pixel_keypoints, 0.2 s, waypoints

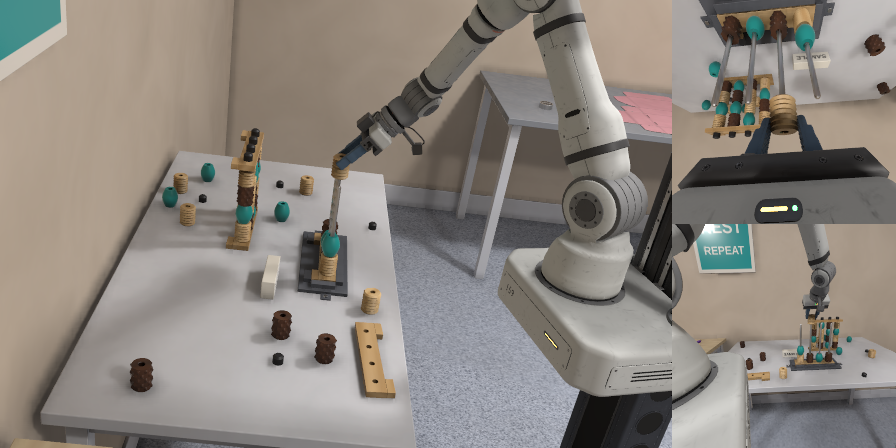R 15 -144 1652, -76 58 31, -1 47 -88, 37. Base. Camera 916, 12 -88 -46

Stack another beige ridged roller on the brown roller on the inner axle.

R546366506505412496505418516
